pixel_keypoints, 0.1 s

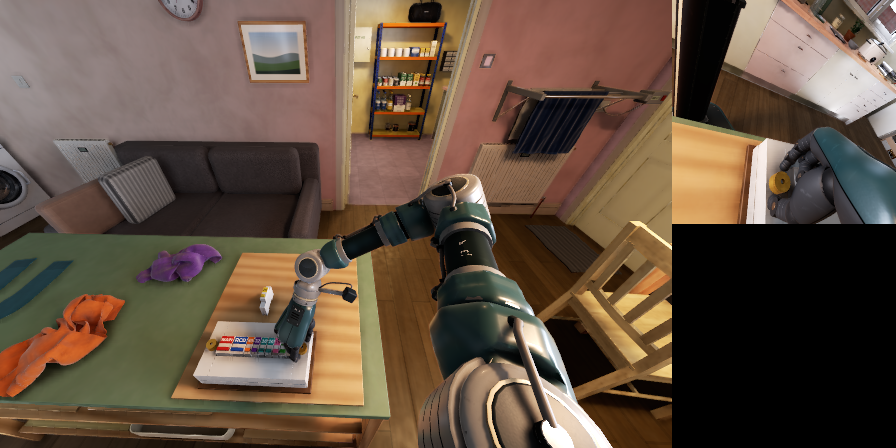R -84 310 565, 1 78 63, -45 56 -69, 18, tips 14 24 124, 16 70 125, 6 44 68, -10 42 59, -22 41 53. Base. Camera 1491, 0 -78 -63

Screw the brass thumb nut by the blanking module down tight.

R461646499469673495463690504t500500500i499499500m500500506r500500504l501499503 B500500500
